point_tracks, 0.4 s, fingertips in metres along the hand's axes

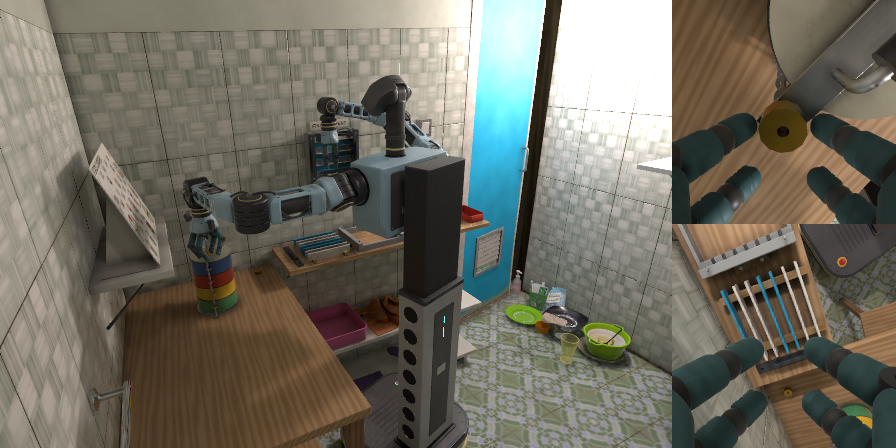R -20 -235 1599, 5 93 36, 8 36 -93, 22, tips 19 -19 131, 19 19 131, -19 19 131, -19 -19 131. L -420 95 1341, 5 93 36, 58 -32 75, 30, tips 19 23 131, 19 -24 131, -19 -22 131, -19 23 131. Base. Camera 817, -5 -93 -37
0: (328.3, 132.3, 1.556)
1: (329.5, 162.0, 1.619)
2: (330.3, 164.3, 1.579)
3 thumb: (0.019, -0.019, 0.131)
4 index: (0.019, 0.019, 0.131)
5 middle: (-0.019, 0.019, 0.131)
6 ring: (-0.019, -0.019, 0.131)
10: (201.6, 217.9, 1.297)
11: (213.8, 249.1, 1.360)
12: (201.4, 254.9, 1.322)
13 thumb: (0.019, 0.023, 0.131)
14 index: (0.019, -0.024, 0.131)
15 middle: (-0.019, -0.022, 0.131)
16 ring: (-0.019, 0.023, 0.131)
base: (0.000, 0.000, 0.000)

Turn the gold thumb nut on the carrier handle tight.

0: (328.2, 132.3, 1.556)
1: (329.5, 162.0, 1.619)
2: (330.2, 164.4, 1.579)
3 thumb: (0.019, -0.020, 0.131)
6 ring: (-0.019, -0.020, 0.131)
10: (203.0, 217.4, 1.303)
11: (212.9, 248.0, 1.369)
12: (205.2, 254.5, 1.324)
15 middle: (-0.019, -0.023, 0.131)
